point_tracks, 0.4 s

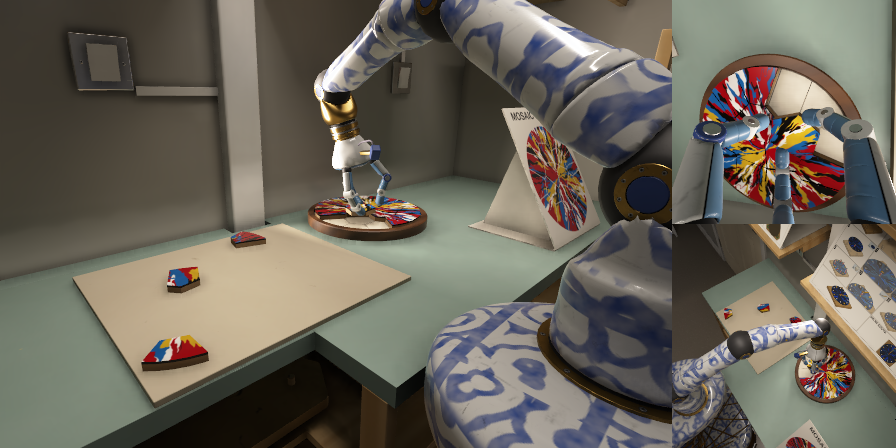R 67 -45 862, 29 91 30, -96 27 10, 47, tips 0 -28 145, 30 14 146, -30 15 146. Base. Camera 294, 1 -95 -32
0: (350.0, 149.8, 0.826)
1: (380.1, 198.1, 0.859)
2: (350.7, 206.6, 0.865)
3: (0.000, -0.028, 0.145)
4: (0.030, 0.014, 0.146)
5: (-0.030, 0.015, 0.146)
base: (0.000, 0.000, 0.000)

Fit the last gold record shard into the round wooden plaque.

0: (351.6, 150.1, 0.829)
1: (378.4, 199.1, 0.862)
2: (355.6, 205.7, 0.868)
3: (0.000, -0.027, 0.144)
4: (0.022, 0.013, 0.144)
5: (-0.022, 0.013, 0.144)
